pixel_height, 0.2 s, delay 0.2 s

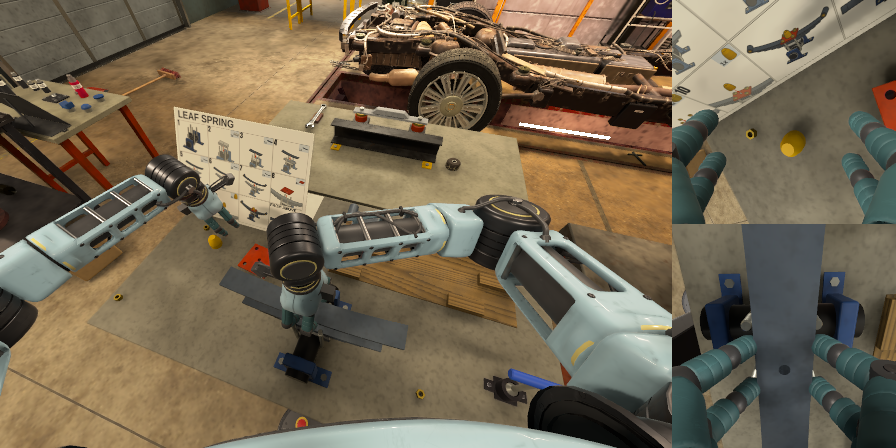R -51 493 177, 0 100 0, 32 -1 95, 36, tips 18 -26 130, 19 26 131, -19 26 131, -19 -26 131. L -320 527 451, -6 92 39, 63 33 -70, 94, tips 18 55 131, 19 -56 131, -19 -55 131, -19 55 131. Base. Head -6 52. Camera 664, 0 79 62, 100 0 0

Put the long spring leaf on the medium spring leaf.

R308308171500500500485t500523491i500465484m500465484r500533485 L218212138500500500500i500500500m500500500r500501500 B500500500 E499500
